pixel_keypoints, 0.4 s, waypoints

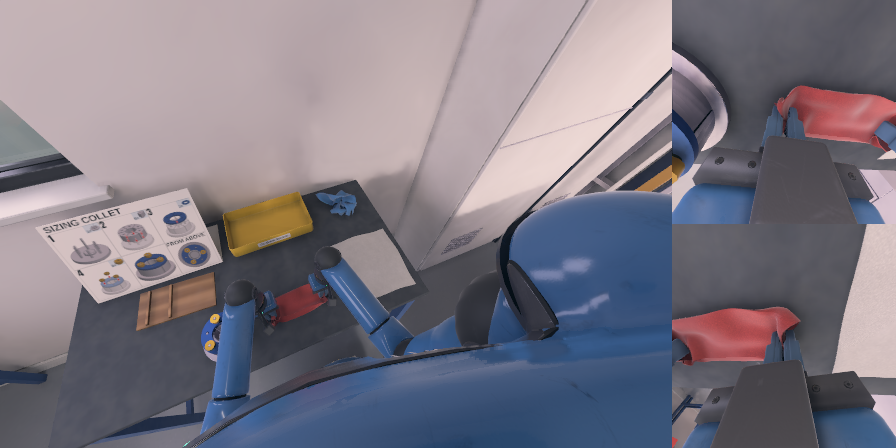R -48 239 851, -12 62 77, 89 -27 35, 7. L -217 299 808, 11 53 84, 89 -43 15, 10. Base. Camera 847, 0 -58 -81

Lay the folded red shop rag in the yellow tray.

R475529461472553480476550475 L410566465424579478419582478 B500500500
